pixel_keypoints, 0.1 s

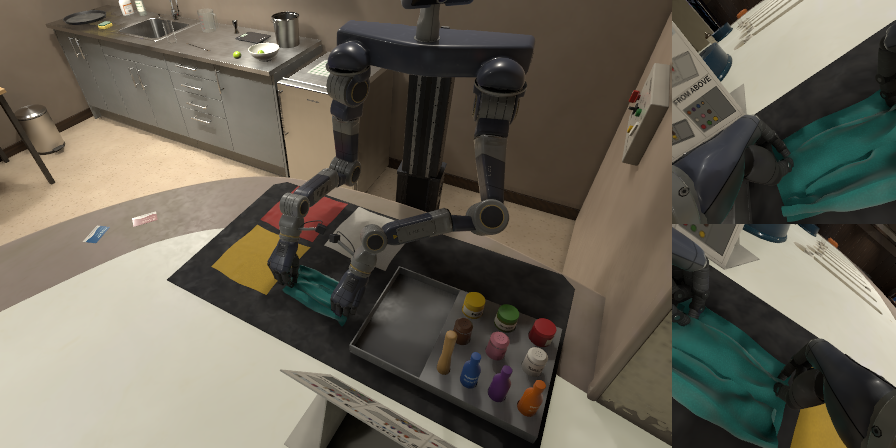R -132 177 1267, 15 77 62, -50 60 -62, 0, tips 16 39 124, 17 54 124, 6 44 71, -10 41 63, -21 40 57. L 12 242 1187, -6 69 72, 53 -59 61, 0, tips 15 -40 123, 17 -54 124, 6 -44 69, -10 -41 61, -22 -40 56. Base. Camera 989, -4 -74 -67

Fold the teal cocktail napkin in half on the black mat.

R447545502458583502454590503t501516494i503485494m500500497r500500497l500500499 L508591501506624501502631501t502485494i503514494m500500497r500500497l500500499 B500500500
